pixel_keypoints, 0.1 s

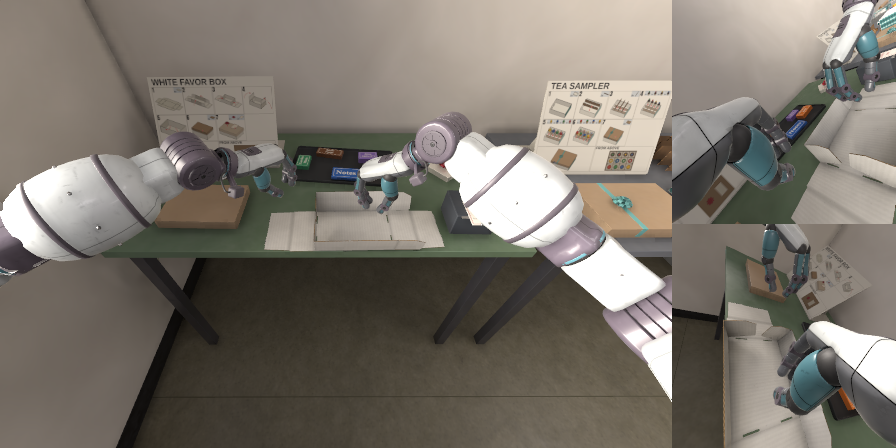R 101 -51 727, 1 68 73, -82 -41 39, 20, tips 22 39 152, 30 77 153, 6 81 154. L -139 -102 729, 22 44 87, -56 79 -25, 20, tips 21 -37 153, 30 -78 155, 6 -79 154. Base. Head 0 47. Camera 1384, 0 -68 -73

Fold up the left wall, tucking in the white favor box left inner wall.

R542423470541484475531475476t500503500i500498500m500498500 L408405497429456499441435494t500500500i500500500m500500500 B500500500
